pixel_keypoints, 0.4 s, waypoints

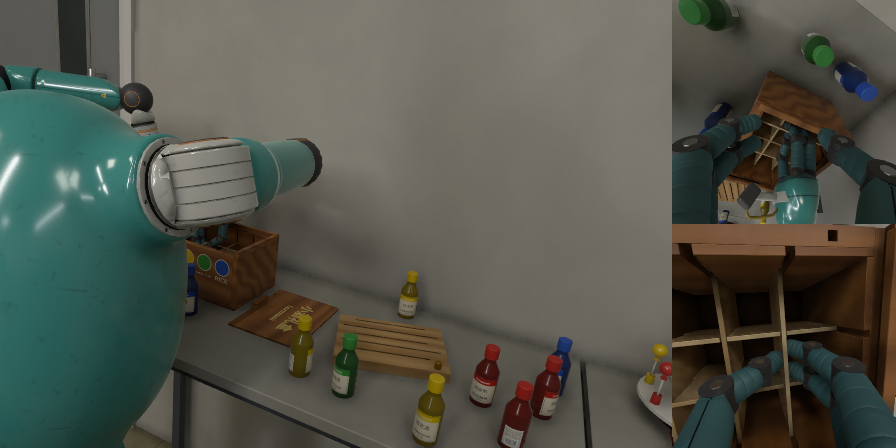R -330 53 1216, -36 90 23, -85 -42 32, 0, tips 0 -8 145, 12 7 147, -12 7 146. L -417 -62 1163, 16 95 28, 0 -28 96, 54, tips 0 41 146, 12 -30 147, -12 -30 147. Base. Camera 541, 12 -95 -29

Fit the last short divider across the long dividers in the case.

R383469502372537502366530502t500516492i500486493m500486493 L314387500330457491324464510t500482500i500507500m500507500
